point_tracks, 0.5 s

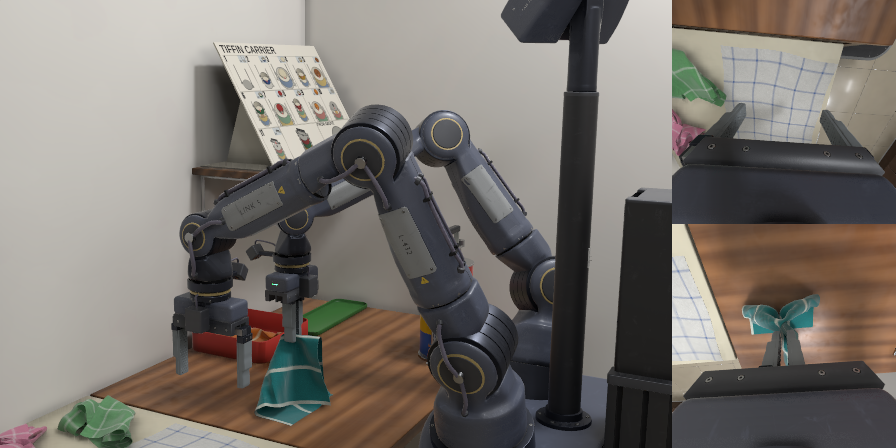R -79 202 1586, 0 98 19, 49 -16 86, 9. L -194 232 1353, 0 98 18, 87 9 -48, 108. Base. Camera 625, 1 -98 -18
0: (291.2, 269.4, 1.564)
1: (287.8, 335.0, 1.574)
2: (296.0, 330.8, 1.599)
10: (209.4, 297.3, 1.331)
11: (244.9, 378.6, 1.322)
12: (178.9, 364.4, 1.383)
base: (0.000, 0.000, 0.000)

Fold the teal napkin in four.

0: (275.1, 277.5, 1.585)
1: (271.9, 342.0, 1.596)
2: (279.1, 338.3, 1.618)
10: (209.4, 297.3, 1.331)
11: (244.9, 378.7, 1.322)
12: (178.9, 364.5, 1.383)
